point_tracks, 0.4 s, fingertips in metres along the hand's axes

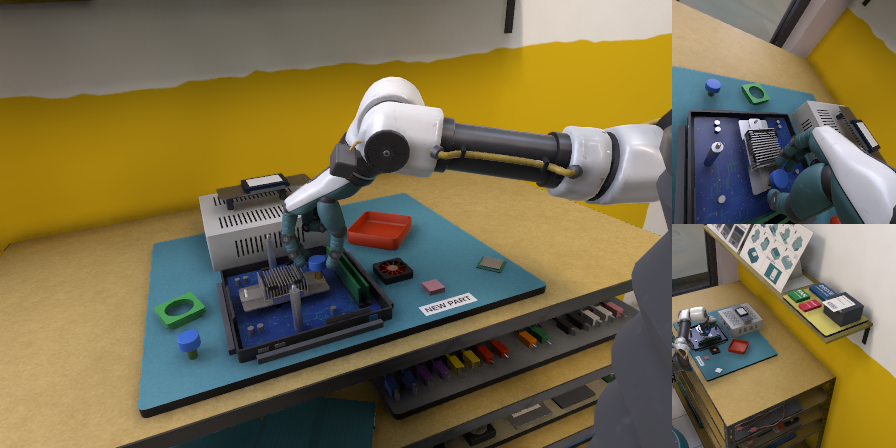R -27 47 581, 6 91 41, -91 -11 39, 29, tips 16 25 125, 23 69 125, 6 69 125, -10 41 66, -21 40 59. Base. Camera 356, -7 -90 -42
0: (308.3, 174.7, 0.532)
1: (331.7, 259.0, 0.572)
2: (300.6, 253.9, 0.591)
3 thumb: (0.016, 0.025, 0.125)
4 index: (0.023, 0.069, 0.125)
5 middle: (0.006, 0.069, 0.125)
6 ring: (-0.010, 0.041, 0.066)
7 little: (-0.021, 0.040, 0.059)
base: (0.000, 0.000, 0.000)

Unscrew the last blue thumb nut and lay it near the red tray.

0: (307.7, 175.3, 0.533)
1: (320.3, 264.8, 0.562)
2: (311.9, 248.8, 0.605)
3 thumb: (0.015, 0.025, 0.125)
6 ring: (-0.010, 0.041, 0.065)
7 little: (-0.021, 0.039, 0.060)
